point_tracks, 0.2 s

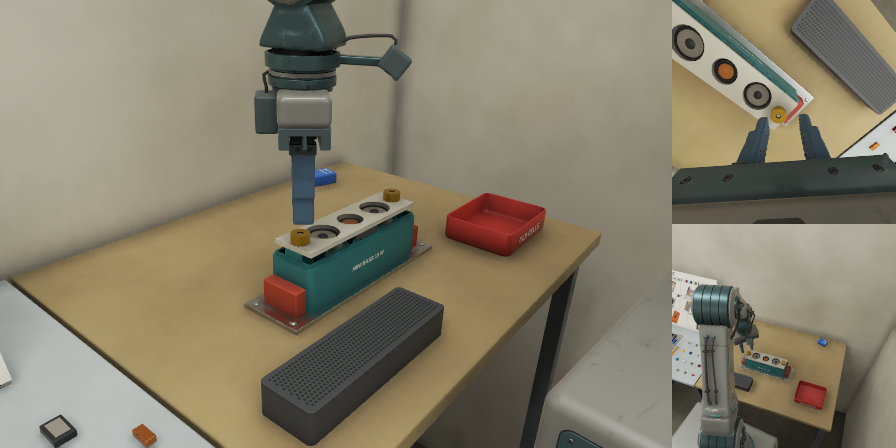R -34 -21 568, -2 91 41, 9 41 -91, 34. Camera 1138, 2 -91 -41
0: (301.6, 84.6, 0.519)
1: (300.9, 193.4, 0.593)
2: (302.7, 213.2, 0.544)

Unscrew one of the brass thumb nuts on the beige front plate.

0: (299.5, 83.6, 0.524)
1: (299.7, 191.2, 0.598)
2: (298.7, 210.9, 0.549)
